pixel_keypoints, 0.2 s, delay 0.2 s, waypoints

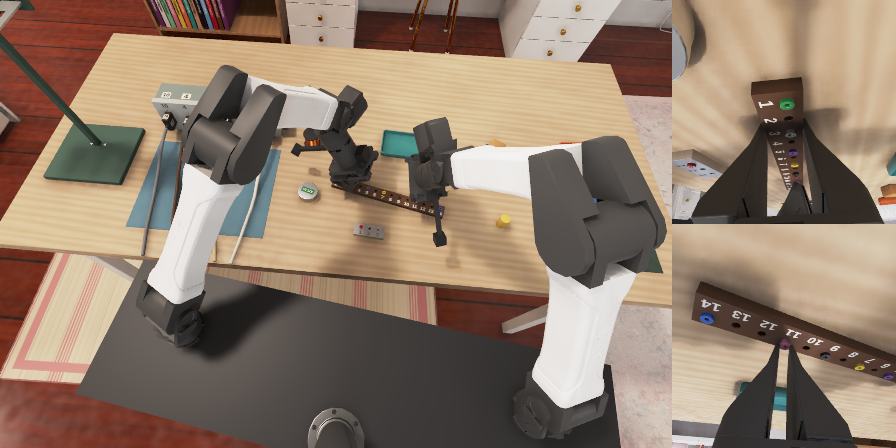R 194 -59 812, -2 -4 100, -100 6 -2, 8. L 35 -99 844, 47 53 71, 32 -85 42, 29. Camera 726, 0 -45 -89

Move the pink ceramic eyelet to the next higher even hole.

R596454483586458485577459486 L489389501515429498510449502
